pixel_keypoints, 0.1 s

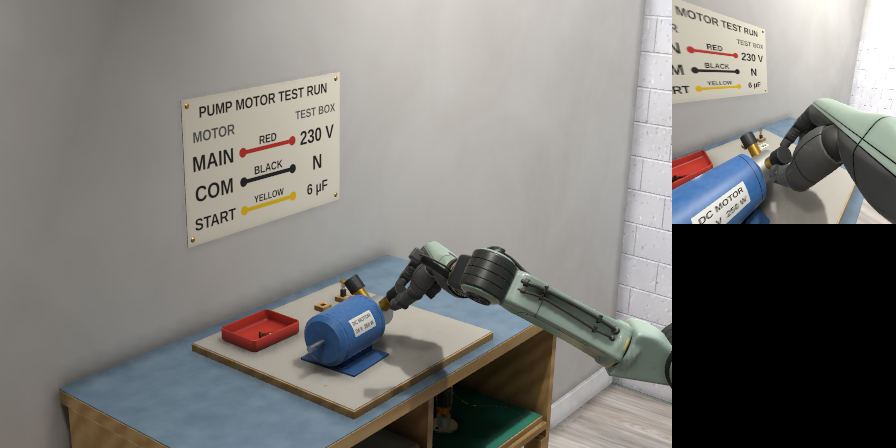R 112 119 1695, -57 55 61, 24 -61 76, 17, tips 19 31 148, 20 82 150, 8 52 90, -13 48 80. Base. Camera 751, 0 -95 -30

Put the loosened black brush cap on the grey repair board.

R607545499562608501565591497t500505500i501494500m500500500r500500500 B500500500
